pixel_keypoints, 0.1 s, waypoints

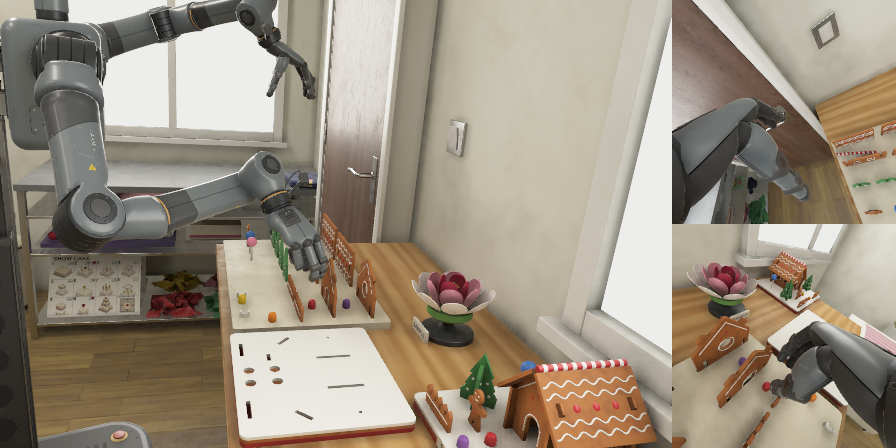R -52 92 1087, 16 89 42, 52 28 -81, 30, tips 17 24 124, 26 70 125, 6 70 124, -13 40 66. L -121 -351 1421, -8 95 29, -88 7 -46, 96, tips 17 13 122, 29 -106 123, 6 -107 125, -18 -107 121. Base. Camera 513, 8 -95 -29

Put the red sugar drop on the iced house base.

R462500505468570508480586502t500500500i500500500m500500500r500500501 L456234500 B500500500
